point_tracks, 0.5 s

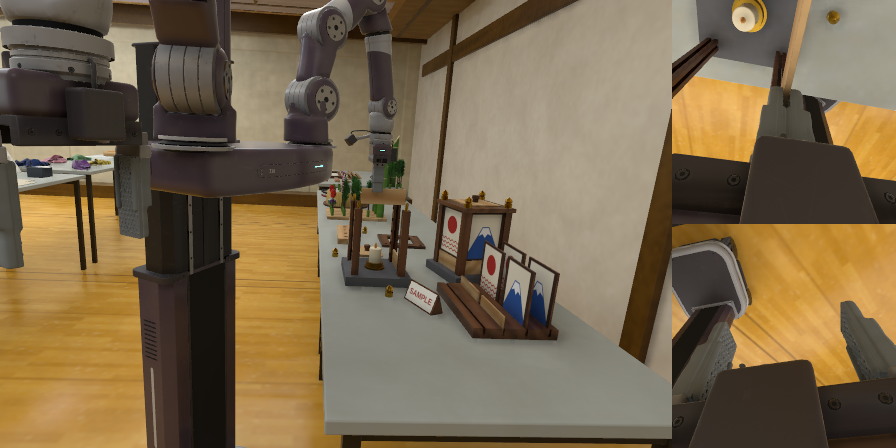R -212 9 338, -5 97 22, -44 17 -88, 94. L 118 -103 1181, -5 97 22, 5 22 -97, 4. Base. Camera 443, 5 -97 -22
0: (63.3, 80.0, 0.312)
1: (136.8, 221.6, 0.389)
2: (-4.5, 249.4, 0.288)
10: (379.1, 144.3, 1.155)
11: (376.7, 187.5, 1.169)
12: (375.5, 186.3, 1.193)
base: (0.000, 0.000, 0.000)

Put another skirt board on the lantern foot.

0: (63.8, 79.9, 0.312)
1: (137.0, 221.6, 0.389)
2: (-4.1, 249.3, 0.288)
10: (378.8, 148.5, 1.158)
11: (376.3, 191.3, 1.175)
12: (375.3, 190.3, 1.194)
